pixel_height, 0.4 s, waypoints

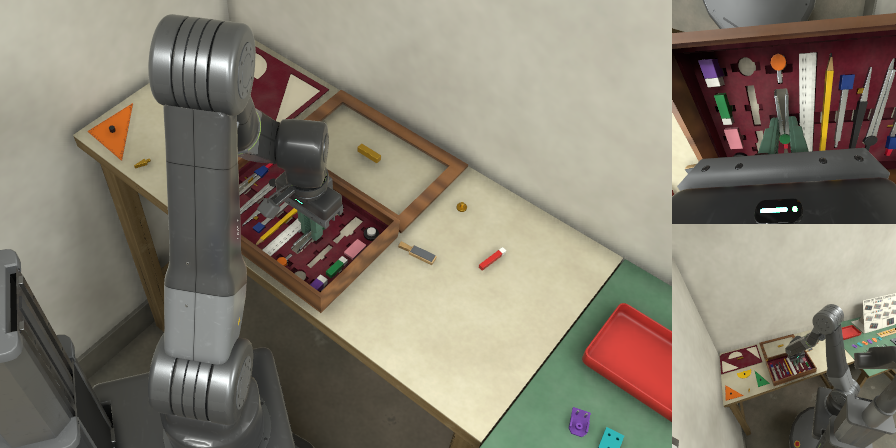R -38 1120 847, 3 100 3, -77 1 64, 14. Base. Camera 1148, 0 79 61, 100 0 0

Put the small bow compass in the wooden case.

R311230024497500503486 B500500500
